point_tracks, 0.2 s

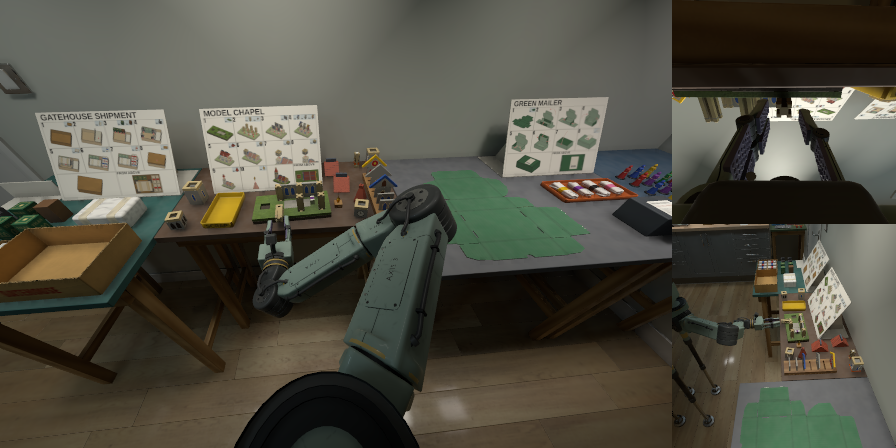R -176 5 687, -14 -67 73, -99 10 -11, 38. Base. Head -5 43. Camera 1345, 0 -73 -68
0: (275.8, 255.0, 0.599)
1: (287.3, 223.7, 0.690)
2: (267.9, 225.6, 0.683)
base: (0.000, 0.000, 0.000)
head: (-0.089, 0.746)

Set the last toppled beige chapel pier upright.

0: (275.5, 255.4, 0.601)
1: (287.0, 224.1, 0.691)
2: (267.7, 226.0, 0.685)
